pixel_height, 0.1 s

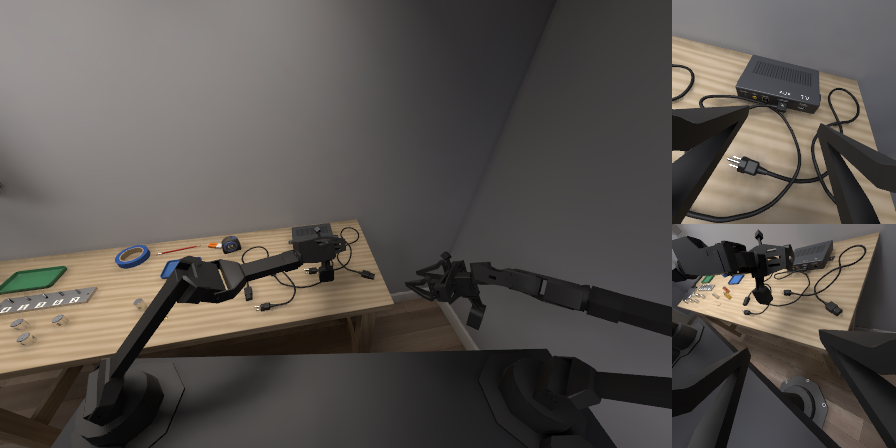R 206 487 394, -70 56 44, 64 23 73, 66. L -60 587 646, -19 58 80, 98 5 20, 66. Camera 720, 0 61 79, 100 0 0

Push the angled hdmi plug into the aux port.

R415279233500500500500 L318242134500500500499
